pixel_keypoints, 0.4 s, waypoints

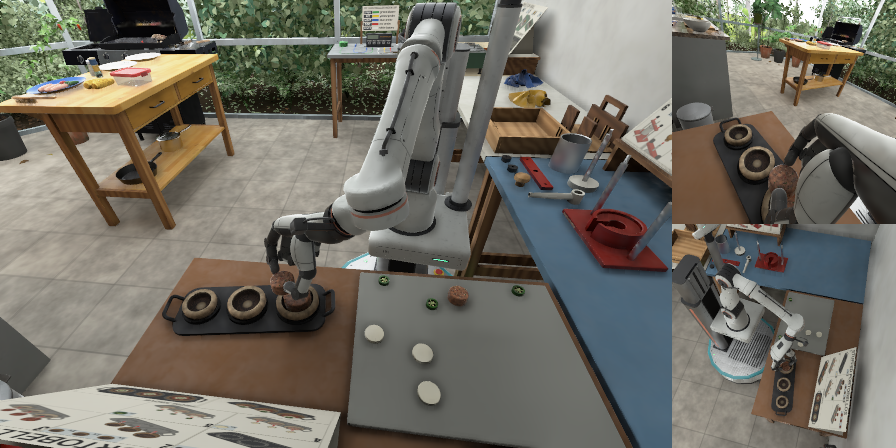R -111 117 637, -31 87 39, -57 -50 65, 25, tips 24 34 155, 24 96 157, 9 64 89, -14 61 80, -31 60 72. Camera 580, -3 -78 -63

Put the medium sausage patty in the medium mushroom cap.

R423522516411600528407586514t501506498i501494497m500500500r500500499l500500500
